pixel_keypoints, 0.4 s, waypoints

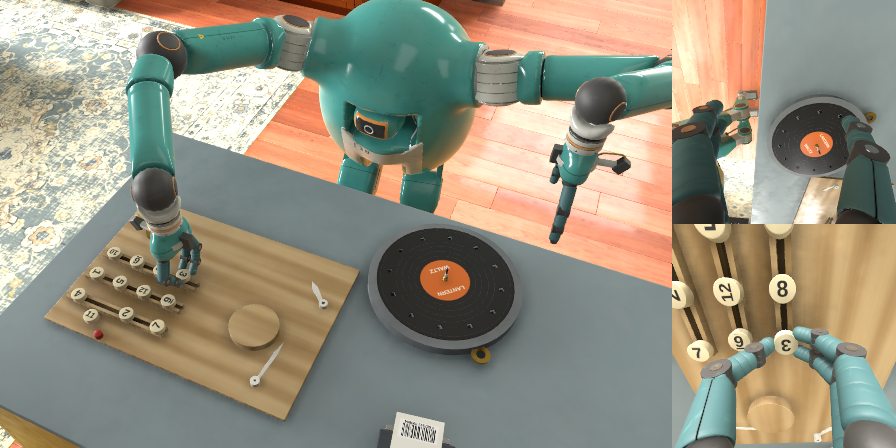R -299 97 1162, 0 66 76, 39 -69 60, 18, tips 0 -18 145, 12 18 146, -12 17 146. L 405 -34 1092, 0 66 75, -30 72 -63, 126, tips 0 75 145, 12 -74 147, -12 -74 146. Base. Camera 986, 0 -66 -75

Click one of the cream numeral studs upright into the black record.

R326484461337555468344541461t500509497i500493497m500492498 L739398500i500501500m500500500 B500500500
